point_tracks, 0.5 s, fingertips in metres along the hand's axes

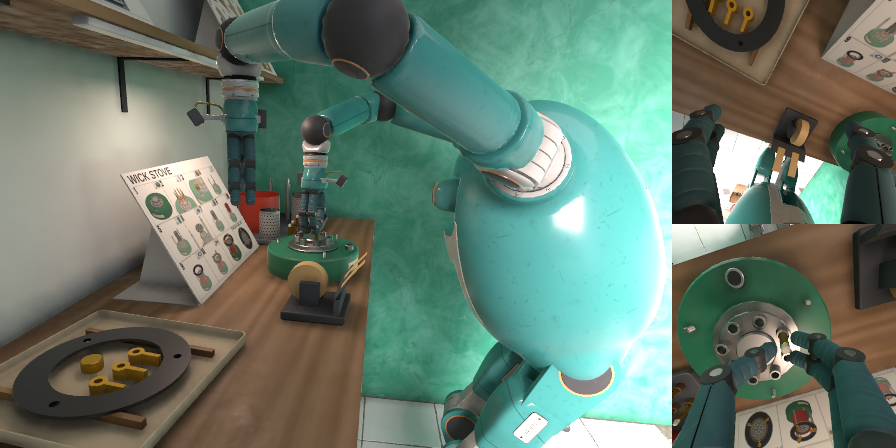R -53 7 1061, -2 99 15, -34 14 -93, 13, tips 0 -16 145, 12 15 147, -12 13 146. L -163 -62 736, -4 97 25, -24 -25 94, 126, tips 0 75 145, 12 -74 147, -12 -74 147. Base. Camera 386, 4 -97 -24
0: (314.2, 177.2, 1.043)
1: (316.0, 224.9, 1.077)
2: (310.9, 226.8, 1.046)
3 thumb: (0.000, -0.016, 0.145)
4 index: (0.012, 0.015, 0.147)
5 middle: (-0.012, 0.013, 0.146)
10: (239.6, 115.1, 0.707)
11: (239.1, 180.4, 0.805)
12: (241.9, 195.1, 0.668)
13 thumb: (0.000, 0.075, 0.145)
14 index: (0.012, -0.074, 0.147)
15 middle: (-0.012, -0.074, 0.147)
base: (0.000, 0.000, 0.000)

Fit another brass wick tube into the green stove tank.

0: (314.7, 163.0, 1.050)
1: (316.7, 210.7, 1.085)
2: (310.9, 212.3, 1.052)
4 index: (0.012, 0.016, 0.146)
5 middle: (-0.012, 0.017, 0.146)
